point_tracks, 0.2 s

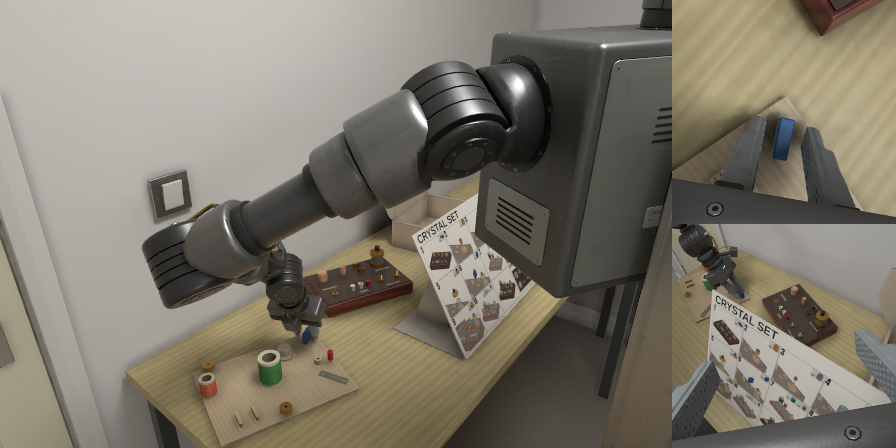R 412 -181 1099, -82 51 24, -8 -54 84, 110. L -65 237 1105, 16 64 75, 95 10 -29, 31. Base. Camera 709, -3 -91 -42
0: (573.5, 109.7, 1.070)
1: (534.6, 153.0, 1.044)
2: (511.0, 129.5, 1.153)
10: (293.6, 301.5, 1.015)
11: (316.4, 331.8, 1.098)
12: (295.1, 328.1, 1.112)
base: (0.000, 0.000, 0.000)

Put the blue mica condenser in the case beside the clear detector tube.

0: (573.5, 109.7, 1.069)
1: (534.6, 153.0, 1.044)
2: (511.0, 129.5, 1.153)
10: (293.6, 301.6, 1.015)
11: (309.9, 330.8, 1.102)
12: (301.4, 329.3, 1.108)
